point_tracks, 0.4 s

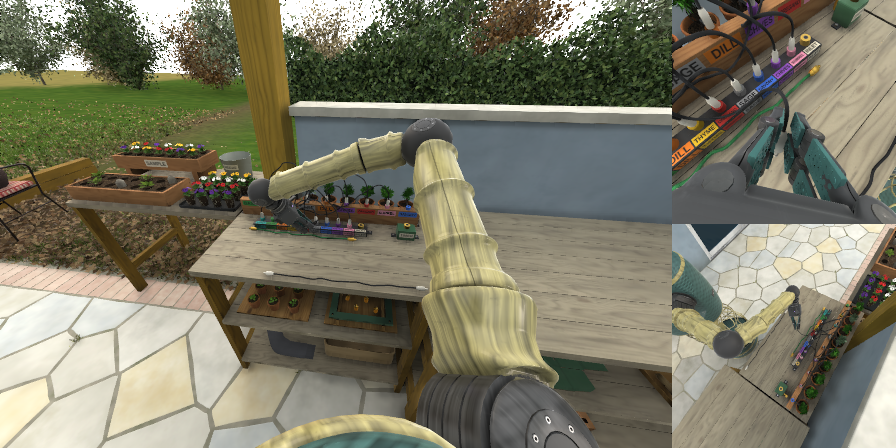R -117 7 870, 48 46 75, 40 65 -65, 12. Base. Head -36 35. Camera 616, 0 -82 -57
0: (284.7, 209.3, 0.781)
1: (303.5, 222.2, 0.881)
2: (306.1, 227.6, 0.860)
base: (0.000, 0.000, 0.000)
head: (-0.626, 0.610)

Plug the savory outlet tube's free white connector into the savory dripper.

0: (309.8, 209.5, 0.779)
1: (329.6, 217.7, 0.876)
2: (332.7, 222.0, 0.859)
